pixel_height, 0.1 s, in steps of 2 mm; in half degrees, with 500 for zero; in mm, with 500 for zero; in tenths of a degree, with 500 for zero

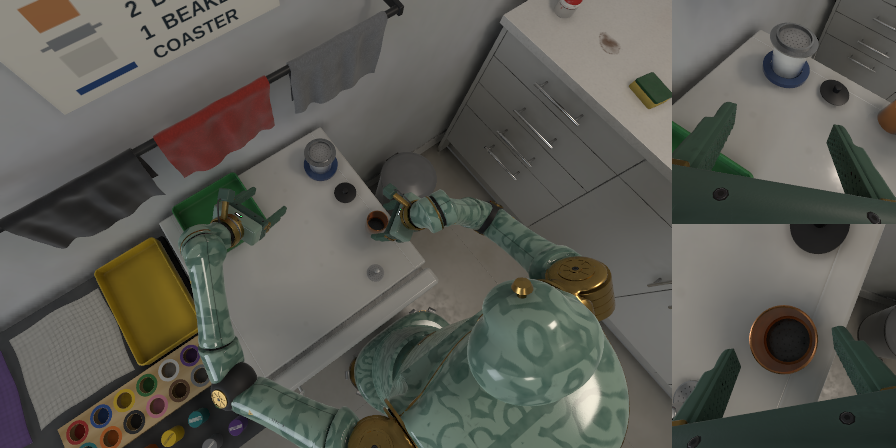R 126 885 291, -43 88 18, 38 0 92, 81. L -162 786 307, 45 57 69, 84 -1 -54, 80. Base. Camera 1795, 0 95 31, 100 0 0

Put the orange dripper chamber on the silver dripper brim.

R379221448500500500497 L265201505
